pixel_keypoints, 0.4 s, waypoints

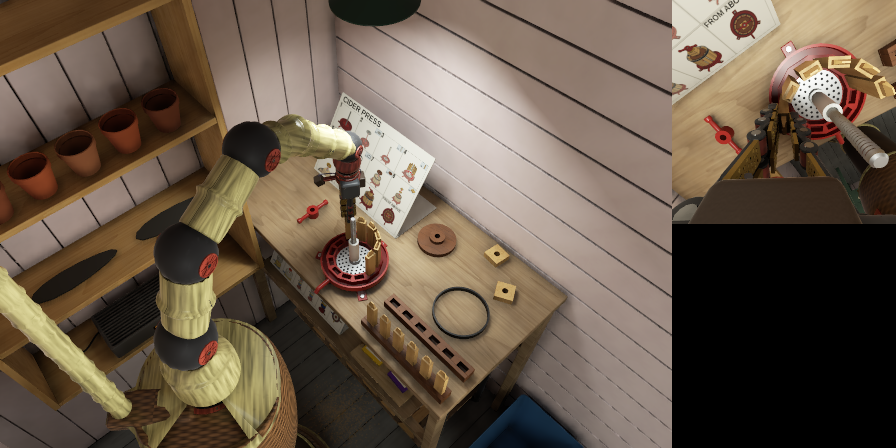R 39 -28 1630, 4 62 79, 17 77 -61, 13. Base. Camera 1442, -5 -61 -79

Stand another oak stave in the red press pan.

R511446503511482500512491505
